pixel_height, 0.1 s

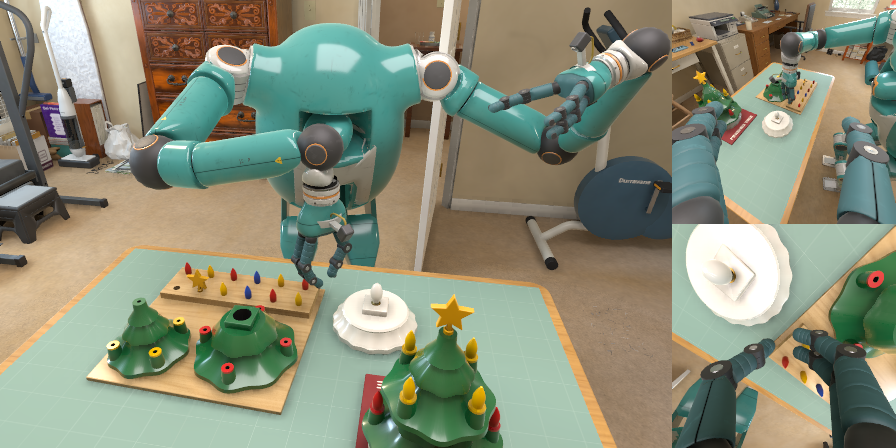R -19 456 652, 2 100 -1, -81 1 -58, 19, tips 0 -19 146, 12 18 147, -12 17 147. L 313 188 729, -88 40 -26, -27 4 96, 126, tips 0 75 145, 12 -74 147, -12 -74 147. Base. Camera 553, 0 48 88, 100 -1 0

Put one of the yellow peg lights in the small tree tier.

R305274088500488501501t500500500i500500500m500500500 L523114365500500500500
